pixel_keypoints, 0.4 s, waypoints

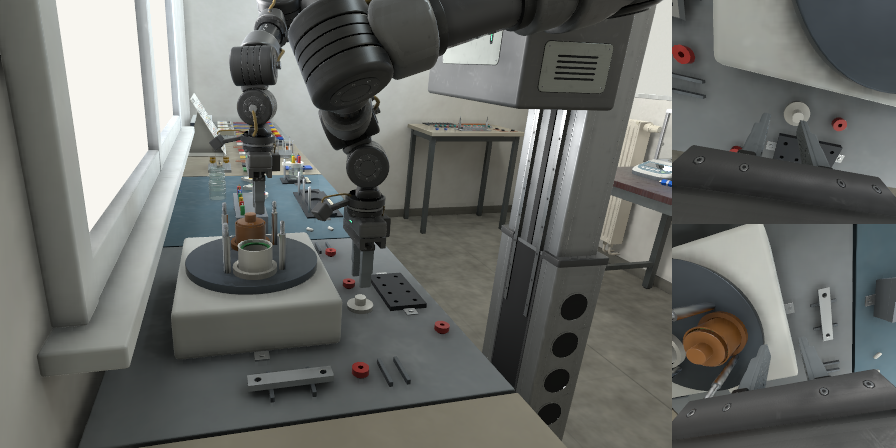R -168 -41 1010, -4 94 33, -24 -33 92, 40. L 46 94 858, -3 94 33, -24 -32 92, 38. Base. Camera 454, 4 -94 -33

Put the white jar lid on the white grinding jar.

R424438620425516619423503613 L528495547521573544530593547 B500500500
